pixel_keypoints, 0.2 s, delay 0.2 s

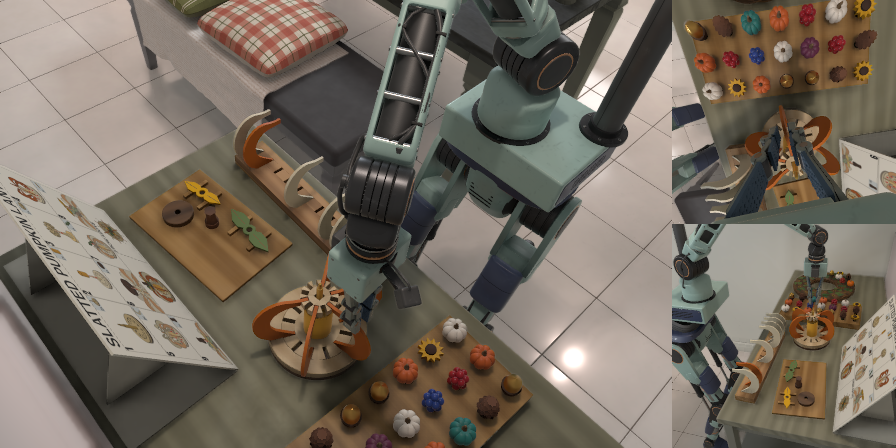R 33 135 881, -5 61 79, -67 56 -49, 16. Base. Camera 939, 6 -61 -79

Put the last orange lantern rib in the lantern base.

R512495504516562502498579506 B500500500
